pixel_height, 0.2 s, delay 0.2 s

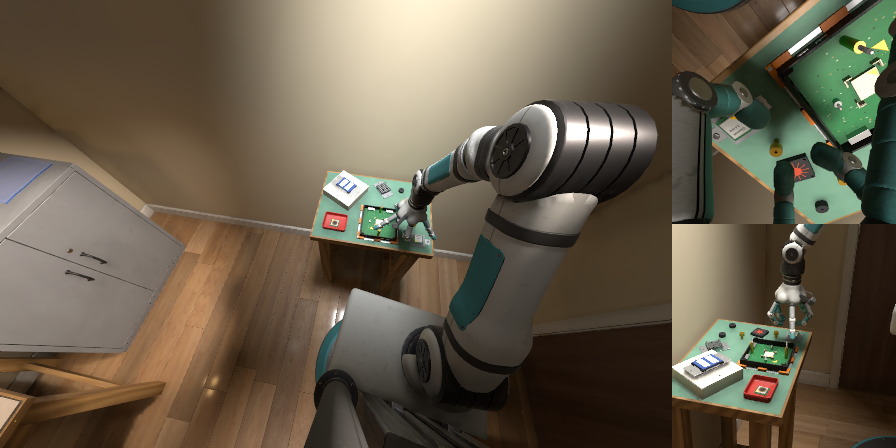R 264 744 431, 0 100 1, 19 -1 98, 45, tips 0 -30 132, 109 -35 133, 18 24 132, -18 25 132, -106 -35 135. Camera 834, 0 86 51, 100 0 0

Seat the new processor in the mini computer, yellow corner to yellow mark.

R420232064500461499501t500500500i504499496m499499500r500500500l496499496
